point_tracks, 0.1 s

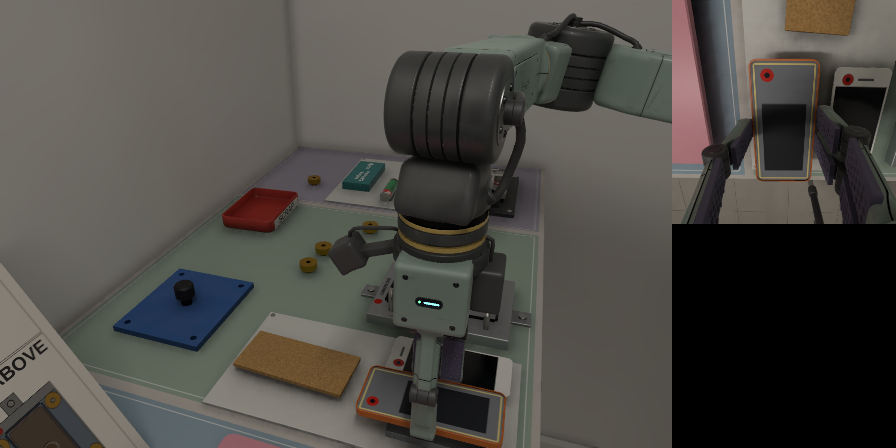R 82 143 443, 4 89 46, 33 -44 83, 57. Camera 1204, -3 -89 -46
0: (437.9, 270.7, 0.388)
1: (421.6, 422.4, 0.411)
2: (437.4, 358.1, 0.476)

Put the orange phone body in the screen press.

0: (443.9, 221.2, 0.397)
1: (428.5, 368.4, 0.424)
2: (441.4, 319.1, 0.480)
